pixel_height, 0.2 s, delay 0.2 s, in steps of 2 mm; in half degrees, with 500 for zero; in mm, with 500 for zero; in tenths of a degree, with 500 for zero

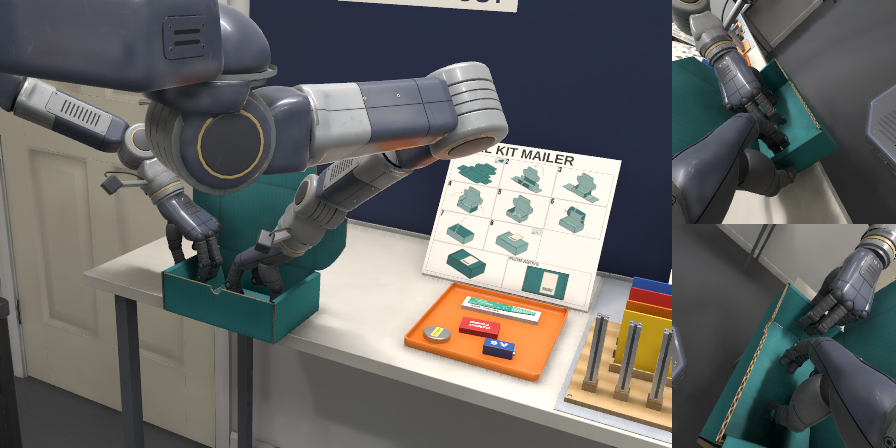R -107 528 1059, 1 100 3, -84 -1 55, 50, tips 15 21 123, 24 88 125, 6 83 125, -10 40 64, -21 39 58. L -227 503 1125, 1 100 0, -89 1 46, 18, tips 14 -35 124, 23 -68 125, 6 -68 124, -10 -42 58, -22 -41 52. Base. Camera 1344, 2 33 94, 100 -5 0

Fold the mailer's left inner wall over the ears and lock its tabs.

R260316401498500497508t500489501i500495501m500500500r500500500l500500500 L194276419506500512508t500506500i500493501m500492501r500500502l500500501 B500500500
